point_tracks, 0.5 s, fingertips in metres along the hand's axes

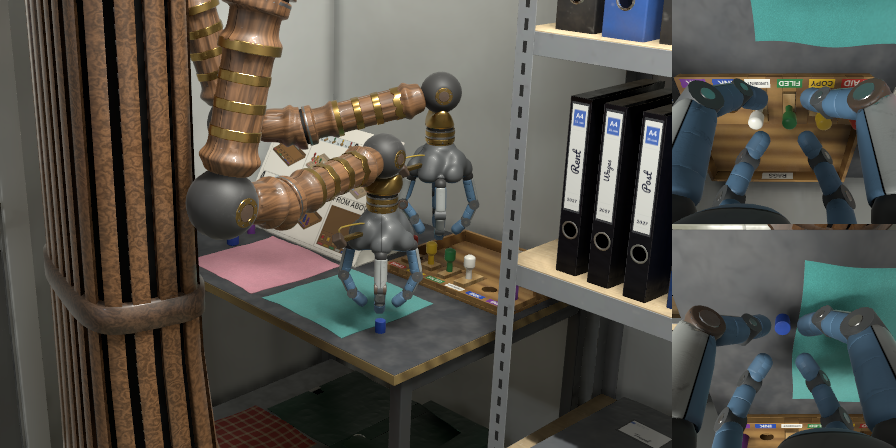R 83 141 1917, -1 94 34, 4 -34 94, 45, tips 0 -32 179, 32 0 179, 0 33 179, -33 0 178. L 213 4 2087, 1 94 34, -100 0 5, 53, tips 0 36 179, 36 0 179, 0 -37 179, -36 0 179. Base. Camera 841, 1 -94 -33
0: (380.2, 238.0, 1.877)
1: (378.6, 303.6, 1.887)
2: (378.6, 289.9, 1.948)
3 thumb: (0.000, -0.032, 0.179)
4 index: (0.032, 0.000, 0.179)
5 middle: (0.000, 0.033, 0.179)
6 ring: (-0.033, 0.000, 0.178)
10: (438.4, 169.6, 2.047)
11: (419.5, 224.8, 2.089)
12: (454.9, 224.9, 2.085)
13 thumb: (0.000, 0.036, 0.179)
14 index: (0.036, 0.000, 0.179)
15 middle: (0.000, -0.037, 0.179)
16 ring: (-0.036, 0.000, 0.179)
base: (0.000, 0.000, 0.000)

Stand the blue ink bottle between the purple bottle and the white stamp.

0: (380.4, 238.1, 1.877)
1: (378.9, 303.8, 1.887)
2: (378.9, 290.0, 1.948)
4 index: (0.033, 0.000, 0.179)
6 ring: (-0.033, 0.000, 0.179)
10: (378.0, 161.7, 2.114)
11: (360.2, 215.2, 2.156)
12: (394.6, 215.5, 2.153)
16 ring: (-0.037, 0.000, 0.179)
